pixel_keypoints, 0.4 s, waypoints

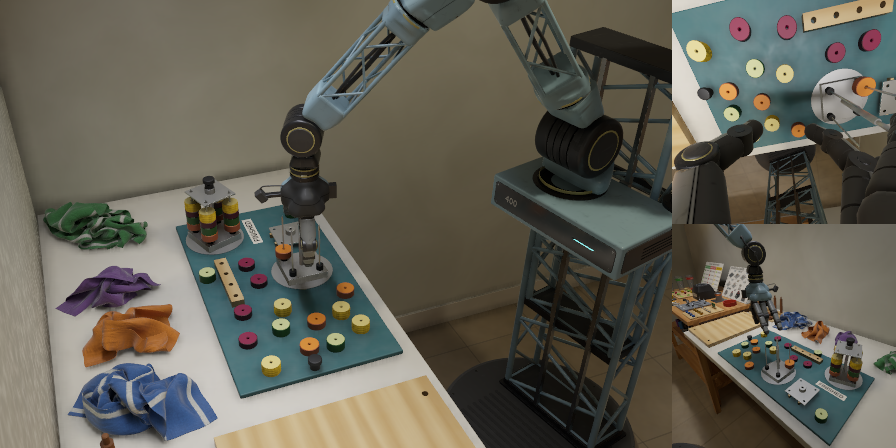R -64 46 1593, 0 82 57, -13 -57 81, 52, tips 0 -39 176, 30 124 157, 0 37 178, -30 125 157. Camera 1104, 0 -84 -55

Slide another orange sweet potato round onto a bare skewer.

R476520500481605498474571501t500500500i500500500m500500500r500500500
